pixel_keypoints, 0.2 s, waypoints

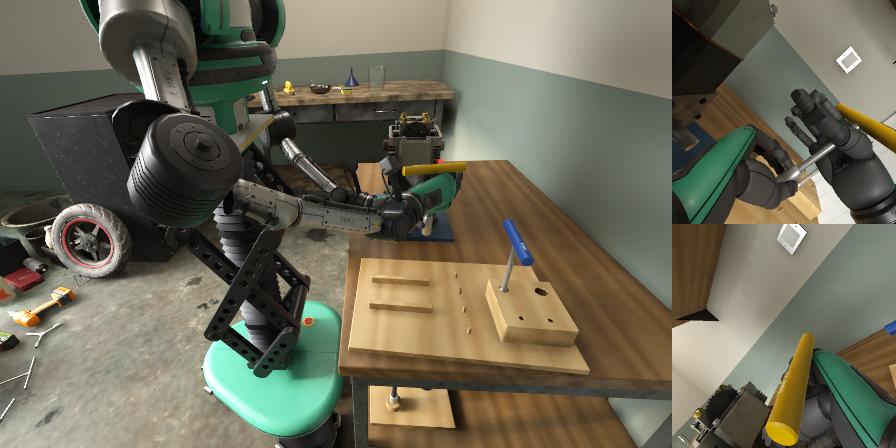R 206 -119 692, 11 -51 85, 98 -11 -19, 36, tips 15 5 125, 21 50 101, 5 63 112, -12 59 104, -28 57 101. L 193 -6 685, 44 49 -75, -90 30 -32, 13, tips 15 -31 125, 21 -58 126, 4 -58 126, -9 -41 57, -21 -41 52. Base. Camera 1242, -6 -86 -51

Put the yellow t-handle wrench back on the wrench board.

R601453501578421502607415500t500499499i499499504m500503505r500503505l499508503 L556459500584497503592492497t502478493i499510497m501510495r500500500l501501500
